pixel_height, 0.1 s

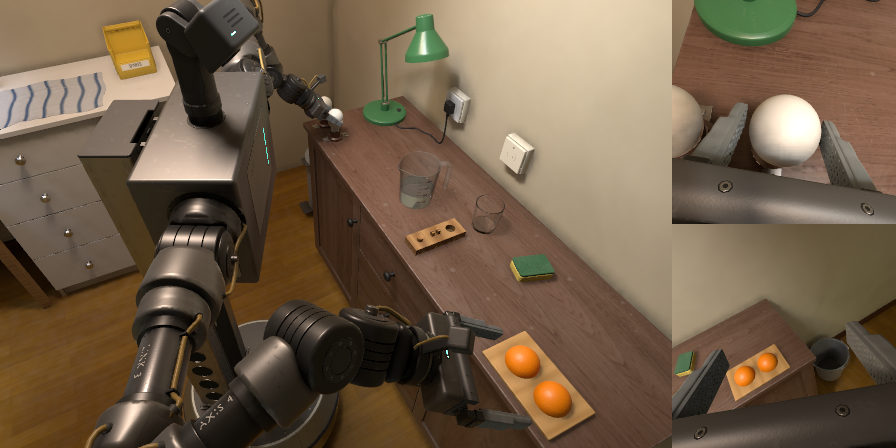R 213 561 261, 91 42 3, 3 1 -100, 110. L -11 900 1383, 70 68 22, 31 0 -95, 67. Base. Camera 984, -1 72 69, 100 1 0

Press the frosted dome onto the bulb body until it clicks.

R503373423 L335118081494500519500 B500500500
